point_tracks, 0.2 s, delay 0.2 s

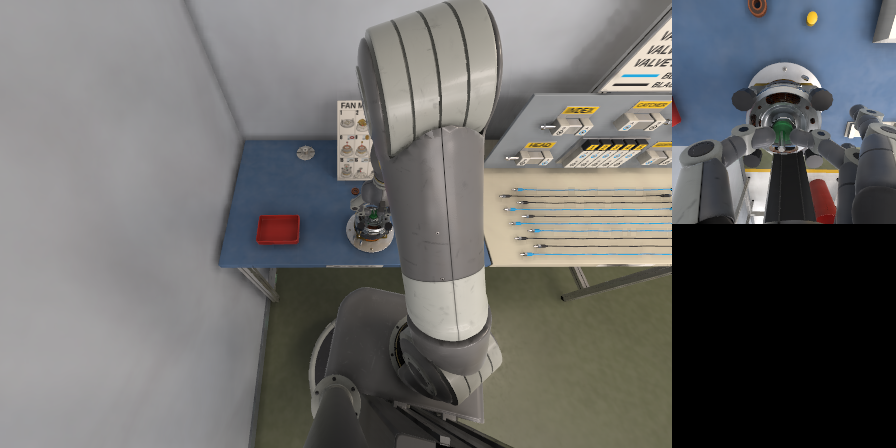R 126 -33 858, -2 47 88, 100 5 -1, 17, tips 0 -23 158, 30 94 176, 0 17 160, -30 96 176. Base. Camera 873, 0 -47 -88
0: (379.3, 192.1, 0.752)
1: (367.7, 212.6, 0.859)
2: (378.8, 213.2, 0.858)
3: (0.000, -0.023, 0.158)
4: (0.030, 0.094, 0.176)
5: (0.000, 0.017, 0.160)
6: (-0.030, 0.096, 0.176)
base: (0.000, 0.000, 0.000)

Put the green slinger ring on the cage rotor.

0: (379.2, 192.0, 0.752)
1: (366.1, 212.4, 0.859)
2: (380.3, 213.2, 0.858)
3: (0.000, -0.027, 0.158)
4: (0.030, 0.101, 0.173)
5: (0.000, 0.023, 0.160)
6: (-0.030, 0.103, 0.173)
